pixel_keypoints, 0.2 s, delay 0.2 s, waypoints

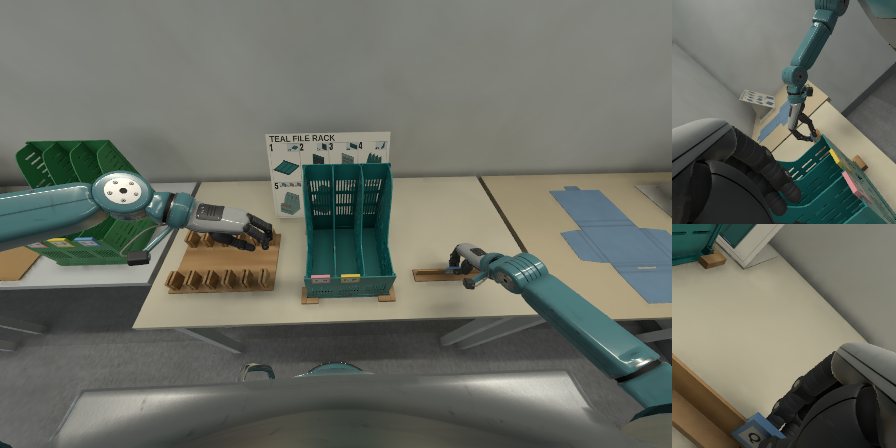R 366 135 686, 0 60 80, -3 -80 60, 3, tips 15 37 124, 21 55 125, 4 56 126. L -169 45 479, 31 52 80, -95 26 20, 18, tips 15 -31 124, 21 -63 125, 4 -63 125. Base. Camera 680, 0 -60 -80

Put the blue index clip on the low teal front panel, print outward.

R645521445624558456622552449t501509497i499493498m500497499 L380483497414533497427528499t500500500i500501500m500501500 B500500500
